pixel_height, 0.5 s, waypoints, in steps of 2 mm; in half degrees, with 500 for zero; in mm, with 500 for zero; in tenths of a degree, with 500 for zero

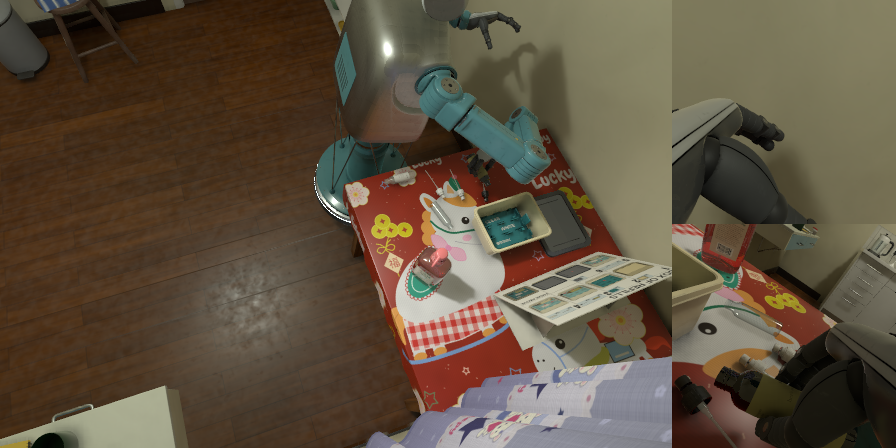R 552 1323 745, -3 97 -25, -93 -12 -35, 27, tips 15 25 124, 20 67 125, 4 67 125. L 618 1119 1170, 56 14 -82, -82 22 -52, 96, tips 15 12 123, 21 -106 124, 4 -106 125. Base. Camera 2061, 3 93 38, 100 -3 0

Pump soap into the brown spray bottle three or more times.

R479171369500499500486t503534487i500479492m500488495 L502036471t500500500 B500501415
